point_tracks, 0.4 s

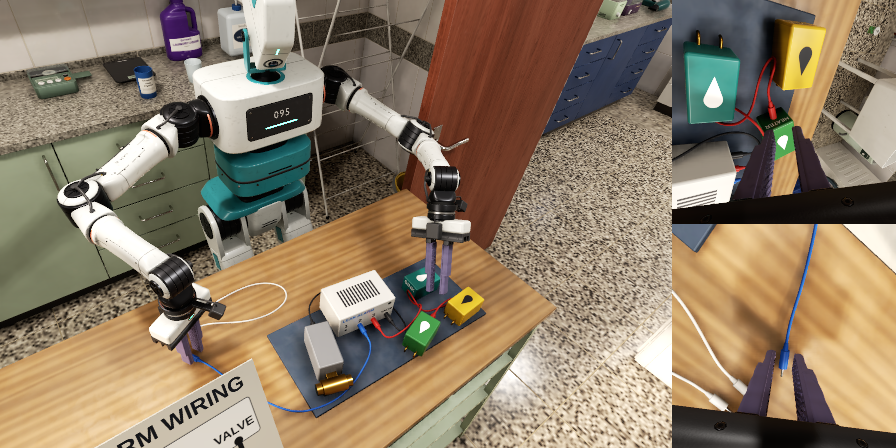R -318 284 965, -8 73 68, -41 60 -69, 23. L 242 152 1044, -3 99 12, 79 10 -61, 23. Base. Camera 919, 8 -73 -68
0: (182.9, 320.1, 0.883)
1: (197.6, 343.5, 0.980)
2: (185.3, 359.0, 0.950)
10: (438.9, 237.0, 1.030)
11: (444.3, 288.1, 1.031)
12: (427.6, 284.8, 1.057)
base: (0.000, 0.000, 0.000)

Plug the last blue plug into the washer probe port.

0: (184.3, 325.5, 0.897)
1: (198.8, 348.1, 0.993)
2: (186.6, 363.6, 0.964)
10: (438.7, 236.9, 1.030)
11: (444.2, 288.0, 1.031)
12: (427.5, 284.7, 1.057)
